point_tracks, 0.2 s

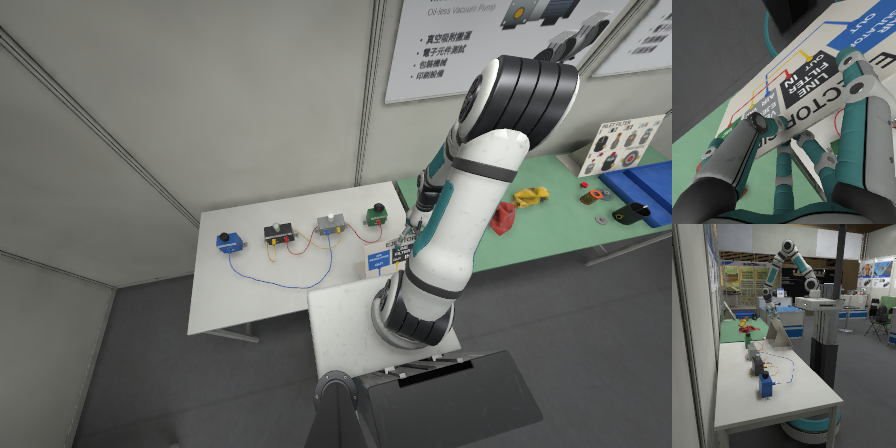R 310 48 866, 6 71 70, -21 -67 71, 0, tips 0 -5 145, 89 -29 145, 6 7 146, -5 7 146, -89 -29 145. Base. Camera 1026, 0 -51 -86
0: (421.7, 212.2, 0.783)
1: (416.5, 237.3, 0.859)
2: (414.1, 233.6, 0.873)
3: (0.000, -0.005, 0.145)
4: (0.089, -0.029, 0.145)
5: (0.006, 0.007, 0.146)
6: (-0.005, 0.007, 0.146)
7: (-0.089, -0.029, 0.145)
base: (0.000, 0.000, 0.000)

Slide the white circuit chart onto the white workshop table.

0: (411.3, 214.1, 0.778)
1: (408.3, 241.6, 0.846)
2: (403.2, 233.0, 0.878)
3: (-0.001, 0.021, 0.124)
5: (-0.013, -0.015, 0.123)
6: (0.012, -0.019, 0.120)
